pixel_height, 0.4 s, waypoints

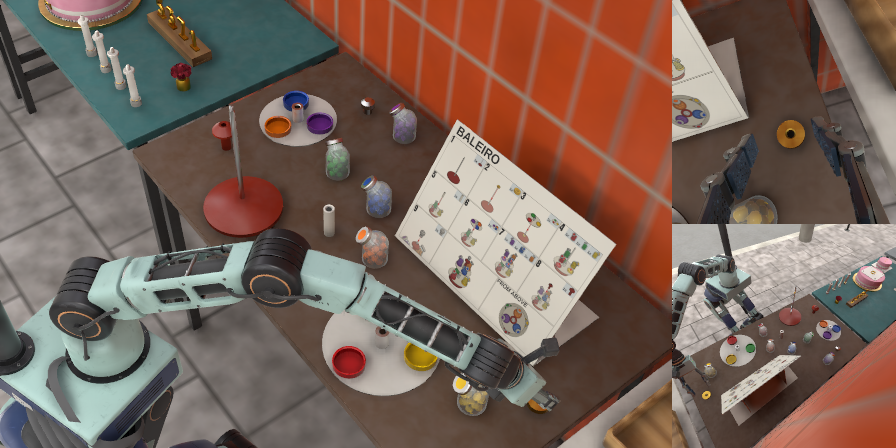R 356 1374 821, 46 82 34, 57 1 -82, 68. Base. Camera 1463, 0 75 66, 100 0 0

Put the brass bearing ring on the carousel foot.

R538397026500500499500
